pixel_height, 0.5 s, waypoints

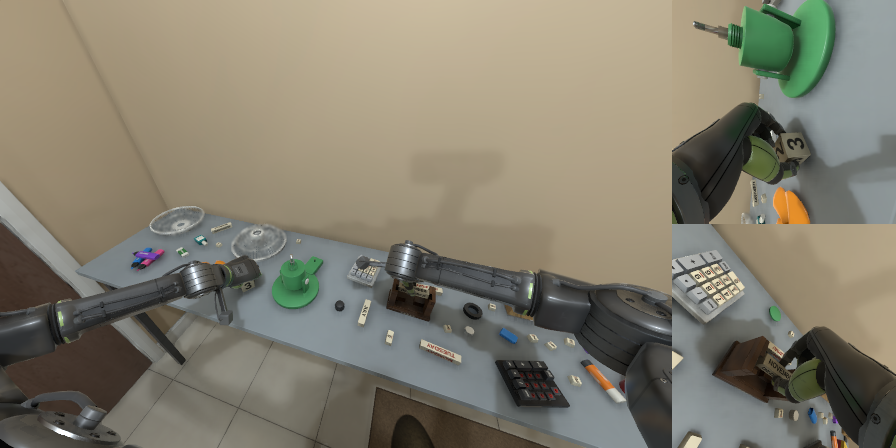R 226 516 399, 30 95 -10, 38 -2 93, 6, tips 16 33 124, 16 61 125, 7 45 63, -10 43 56, -22 42 51. L -275 571 464, -34 83 43, -79 0 -62, 22, tips 15 -20 125, 15 -71 125, 6 -44 72, -10 -40 65, -21 -39 58. Base. Head 17 36. Camera 602, 1 59 80, 100 -2 0

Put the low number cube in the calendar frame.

R410300048500500500494t501509497i501491497m500500500r500499500l500500500 L245280031500500500485t501487497i501512497m500500494r500500494l501499496 B501500500 E500499
